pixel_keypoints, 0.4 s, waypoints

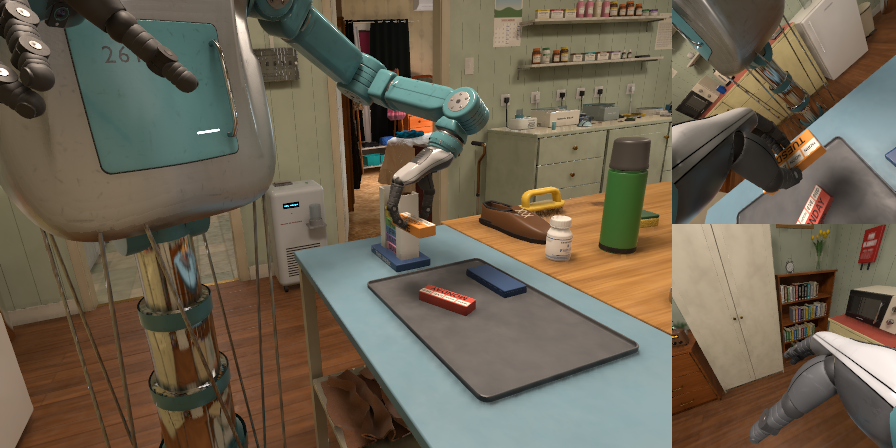R -140 -94 277, 70 72 -5, -37 31 -88, 96, tips 15 -12 123, 21 106 124, 4 106 125. L 148 -11 826, 5 96 29, 93 -15 33, 31, tips 15 -25 124, 21 -71 125, 4 -71 125. Base. Camera 416, -7 -95 -30

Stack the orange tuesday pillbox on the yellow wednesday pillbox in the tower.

R163116499 L564353642571434633556436642t501486496i500510498m500504499 B500500500
